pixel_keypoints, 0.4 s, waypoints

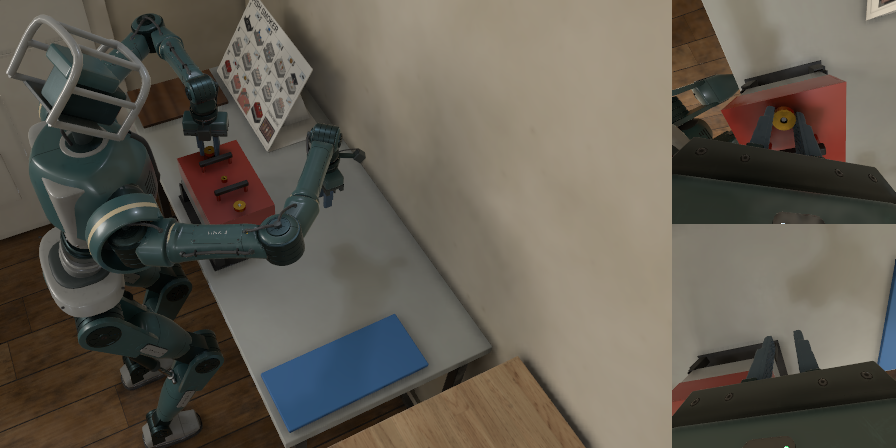R -29 -65 1756, -3 63 78, 46 70 -55, 28. L -337 -196 1868, -4 63 78, 100 2 3, 28. Base. Camera 2319, 3 -63 -78

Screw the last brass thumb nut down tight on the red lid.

R488410500 L369339500377391498371386502 B500500500
